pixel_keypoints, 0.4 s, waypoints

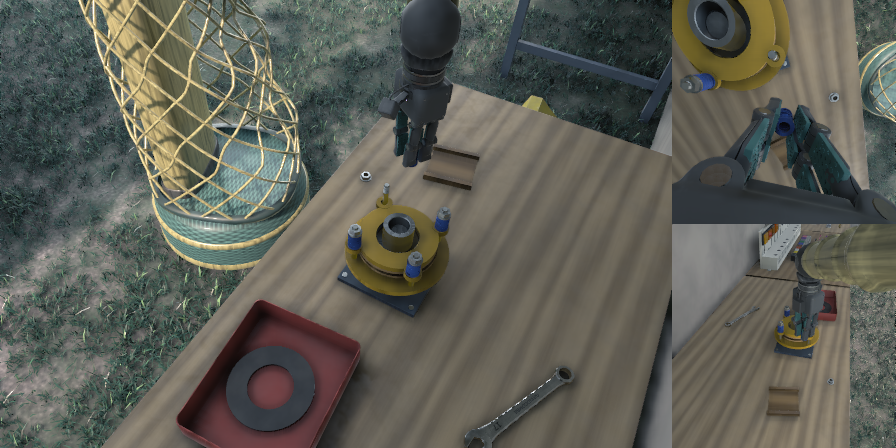R 133 -129 944, 1 64 77, -41 -70 58, 19. Camera 815, 0 -64 -77

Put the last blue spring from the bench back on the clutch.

R562316441559409453552399441
